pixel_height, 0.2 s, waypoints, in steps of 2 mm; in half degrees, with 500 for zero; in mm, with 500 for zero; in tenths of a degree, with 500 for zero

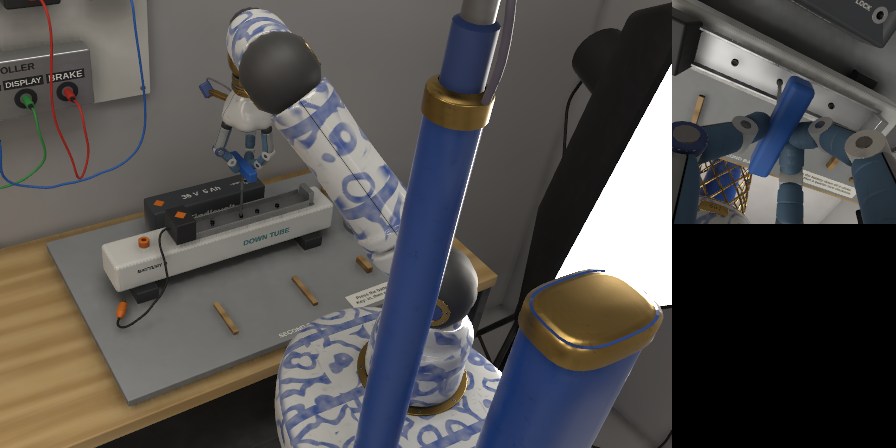R -74 754 1127, 0 100 2, 88 -1 48, 9, tips 0 -18 145, 6 8 142, -3 8 141. Base. Camera 1797, 7 61 79, 99 -11 0

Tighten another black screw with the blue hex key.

R245164522499525500527t500536474i468477463m529476466 B500500500
